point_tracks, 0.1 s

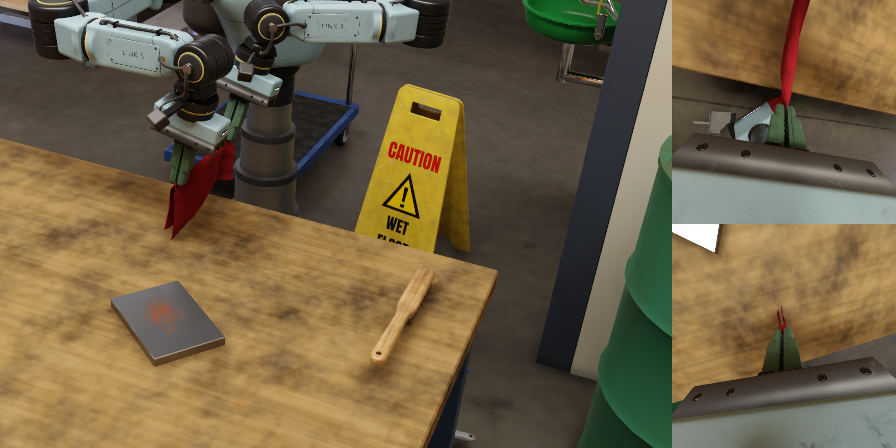R -252 -79 1572, -26 79 55, -90 -41 15, 2. L -189 -163 1730, -35 87 35, -90 -41 15, 3. Camera 885, 8 -85 -51
0: (192.3, 110.5, 1.506)
1: (184.8, 176.9, 1.571)
2: (172.8, 171.4, 1.574)
10: (249.4, 68.1, 1.689)
11: (222.5, 128.4, 1.732)
12: (233.7, 133.5, 1.729)

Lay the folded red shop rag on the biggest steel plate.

0: (209.1, 128.5, 1.513)
1: (197.8, 192.8, 1.578)
2: (187.0, 187.5, 1.581)
10: (267.5, 85.9, 1.694)
11: (234.7, 142.2, 1.738)
12: (245.4, 148.2, 1.736)
